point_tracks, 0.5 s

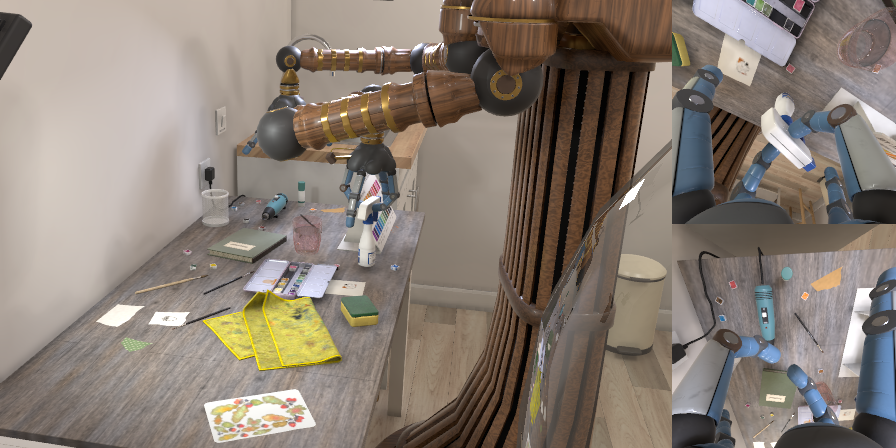R -146 -226 2285, -2 95 32, 51 29 -81, 21, tips 0 -20 163, 144 0 160, 0 20 163, -146 0 157. L 87 -38 1908, -2 95 32, -89 -16 42, 19, tips 0 22 163, 116 0 177, 0 -17 163, -116 0 177. Base. Camera 749, 3 -95 -33
0: (288.3, 112.4, 2.246)
1: (285.2, 149.3, 2.301)
2: (291.2, 152.0, 2.269)
3: (0.000, -0.020, 0.163)
4: (0.144, 0.000, 0.160)
5: (0.000, 0.020, 0.163)
6: (-0.146, 0.000, 0.157)
10: (370.1, 163.8, 1.869)
11: (361.5, 207.4, 1.917)
12: (375.3, 209.7, 1.900)
13: (0.000, 0.022, 0.163)
14: (0.116, 0.000, 0.177)
15: (0.000, -0.017, 0.163)
16: (-0.116, 0.000, 0.177)
base: (0.000, 0.000, 0.000)

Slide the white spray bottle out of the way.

0: (288.3, 112.4, 2.246)
1: (285.2, 149.3, 2.301)
2: (291.1, 152.0, 2.268)
3: (0.000, -0.020, 0.162)
4: (0.147, 0.000, 0.156)
5: (0.000, 0.020, 0.162)
10: (372.6, 166.5, 1.835)
11: (366.5, 211.2, 1.879)
12: (375.1, 212.7, 1.869)
13: (0.000, 0.016, 0.160)
14: (0.115, 0.000, 0.177)
15: (0.000, -0.010, 0.157)
